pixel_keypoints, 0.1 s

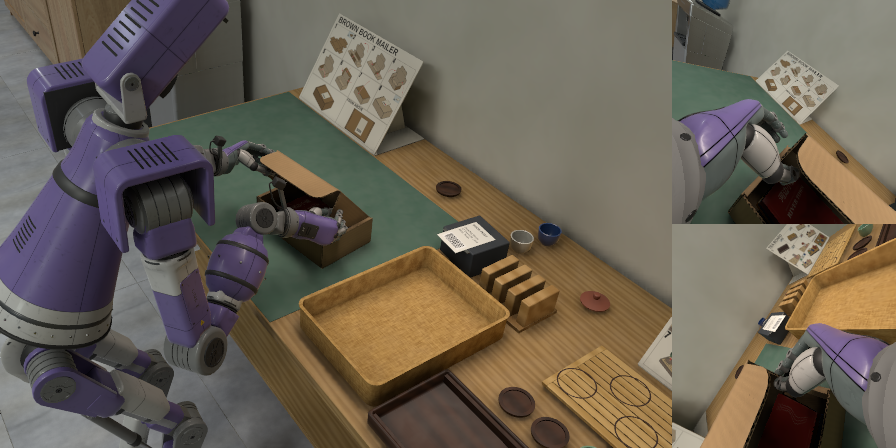R 3 -21 1613, 38 -26 89, 84 49 -22, 1, tips 15 35 124, 21 49 125, 4 52 125, -12 50 121. L -156 -145 1738, 88 34 32, 5 60 -80, 51, tips 15 -14 124, 21 -79 125, 4 -80 125, -13 -80 122. Base. Camera 1894, 4 -80 -60

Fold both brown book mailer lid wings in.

R479507502497483502502488503t504516495i499494498m500493496r500499500 L395373502437420503440397498t500500499i500500500r500500499 B500500500
